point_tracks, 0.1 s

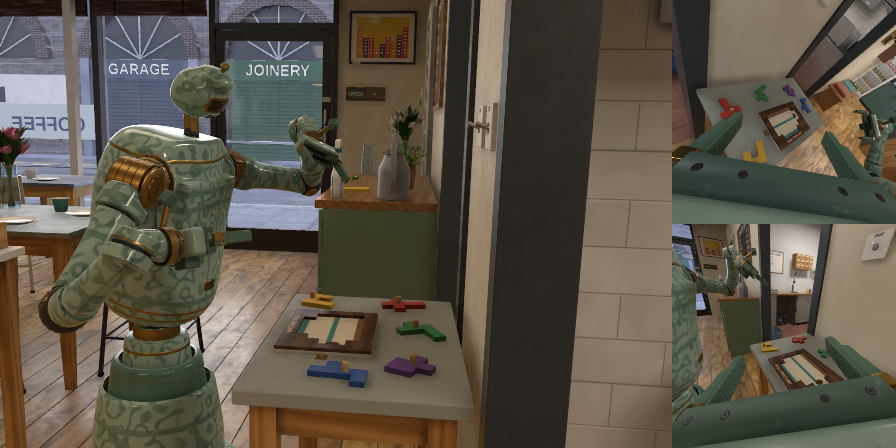R -218 32 1185, 59 -5 81, 79 -16 -59, 110. L -19 -139 1621, 36 63 -69, -74 -26 -62, 110. Base. Camera 466, 2 -99 -16
0: (172.6, 244.5, 1.089)
1: (200.2, 244.1, 1.224)
2: (246.2, 234.7, 1.147)
10: (312.9, 145.9, 1.704)
11: (309.1, 162.5, 1.581)
12: (345.9, 177.9, 1.662)
base: (0.000, 0.000, 0.000)

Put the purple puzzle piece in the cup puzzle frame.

0: (172.1, 244.5, 1.088)
1: (199.8, 244.1, 1.223)
2: (245.8, 234.7, 1.146)
10: (312.6, 145.8, 1.704)
11: (308.8, 162.3, 1.581)
12: (345.6, 177.7, 1.661)
base: (0.013, 0.006, 0.000)
